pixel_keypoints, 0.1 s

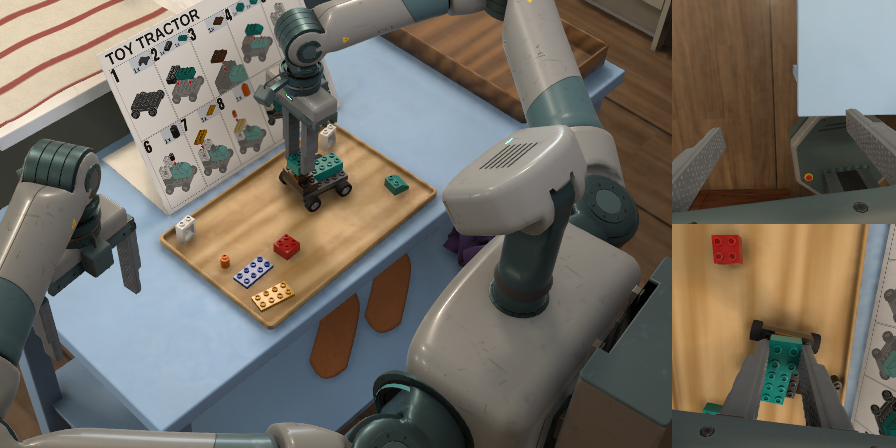R -61 -110 1801, -4 67 74, -65 -58 49, 30. L -315 118 1380, -3 67 74, 61 -57 55, 128. Camera 1358, 3 -67 -74

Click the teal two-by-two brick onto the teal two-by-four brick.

R480313510486402510472382508 L245544500299583500216688500
